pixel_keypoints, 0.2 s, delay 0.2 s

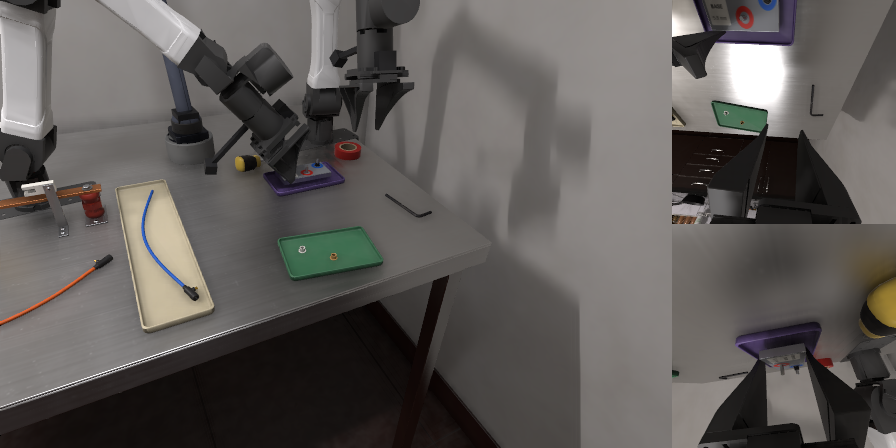R -103 -103 840, 53 48 70, -48 -52 71, 51. L 52 -175 738, 4 95 31, 95 -13 28, 40. Camera 425, 5 -82 -57

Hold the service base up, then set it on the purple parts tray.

R408373507455438511443418502 L527241500544348500513352500
